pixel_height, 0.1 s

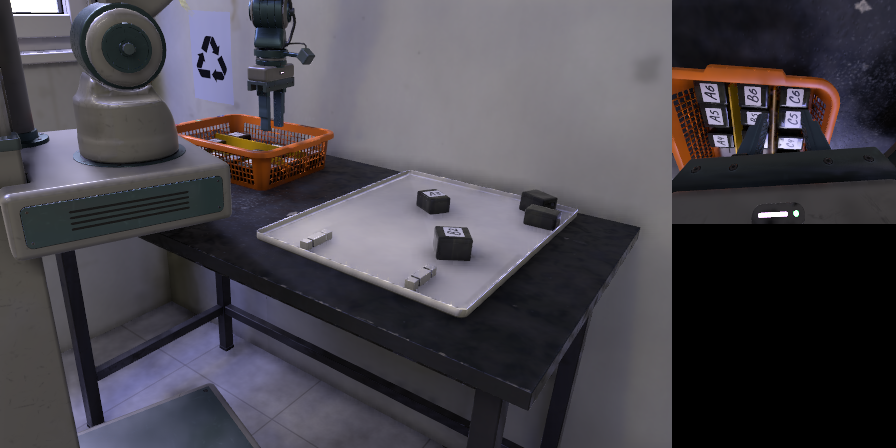R -130 245 1149, 0 100 0, -43 0 -90, 41. Base. Camera 379, 1 38 92, 100 -3 0

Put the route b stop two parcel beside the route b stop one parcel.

R292130130500545500500
